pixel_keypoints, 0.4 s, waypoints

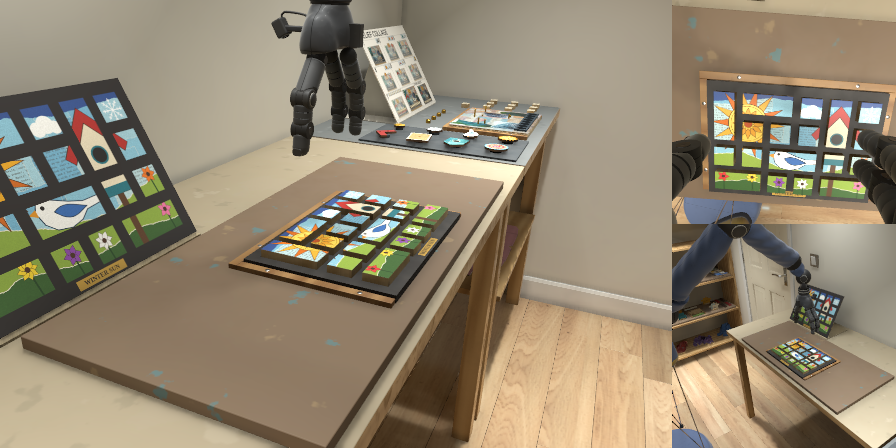R -15 -138 870, -4 93 37, 41 -32 85, 136, tips 0 -80 177, 15 78 178, -15 78 178. Base. Camera 1190, 3 -93 -38

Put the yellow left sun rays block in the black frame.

R496208511470348510515321512t500498500i500502500m500502500
